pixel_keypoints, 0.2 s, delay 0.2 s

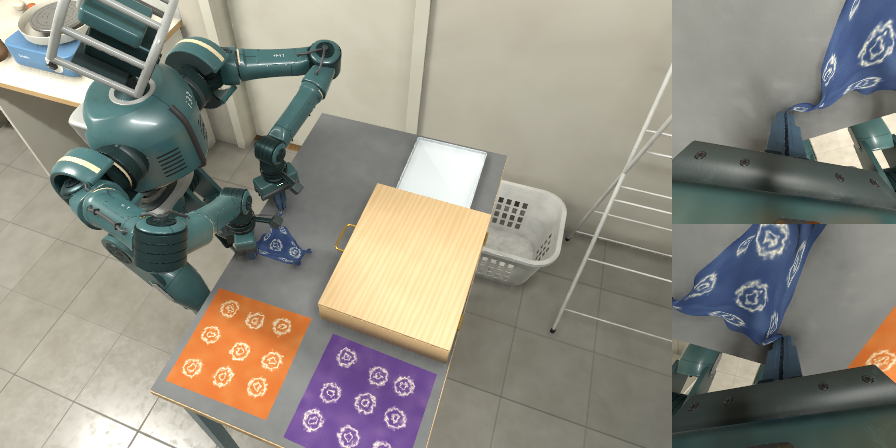R -218 76 1310, 5 61 79, 20 77 -61, 2. L -153 -55 1409, 4 60 80, -84 46 -30, 2. Base. Camera 1091, -5 -61 -79

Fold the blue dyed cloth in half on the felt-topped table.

R406500500415535502416551497 L438426500442471501447468499 B500500500
